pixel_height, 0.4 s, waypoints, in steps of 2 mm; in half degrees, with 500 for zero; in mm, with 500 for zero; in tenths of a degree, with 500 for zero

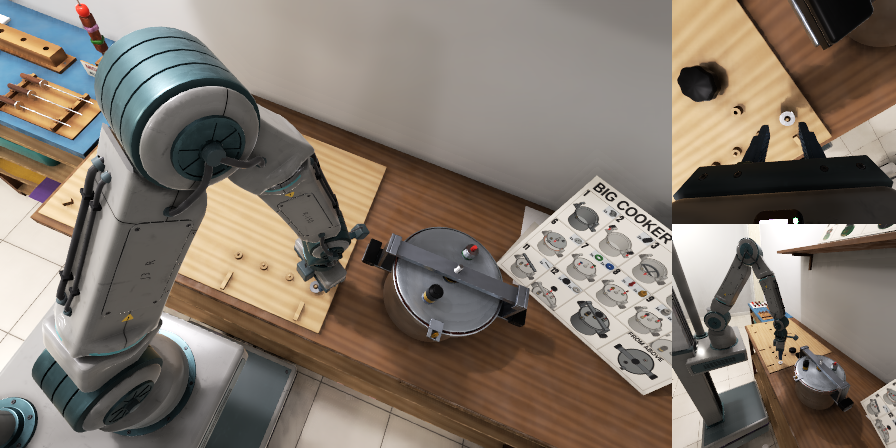R 43 770 266, -1 100 0, 60 1 -80, 41. Base. Camera 1626, 10 88 46, 99 -11 0

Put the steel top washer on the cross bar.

R315285405 B500500500
